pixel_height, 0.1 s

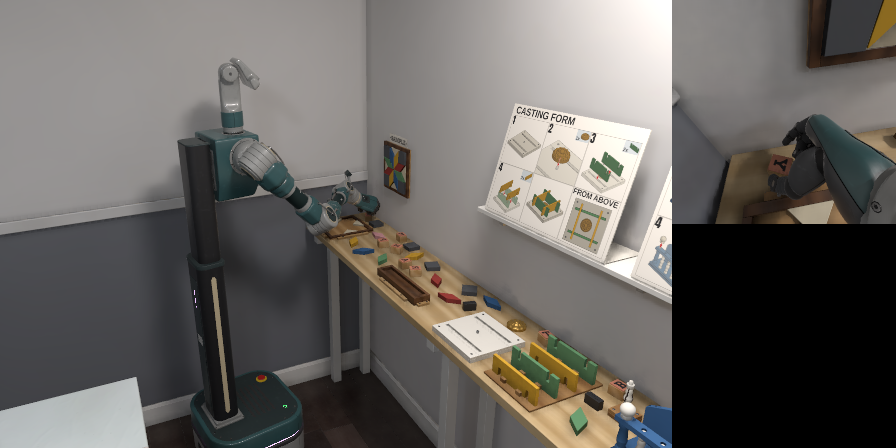R 125 829 2344, 3 75 66, 100 -1 -3, 32, tips 15 15 124, 15 80 125, 6 43 74, -10 40 66, -21 39 59. Base. Camera 882, -1 36 93, 100 2 0

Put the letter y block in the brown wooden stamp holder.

R368209051500500500499t500502500i500499500m500500500r500500500l500500499 B500500500
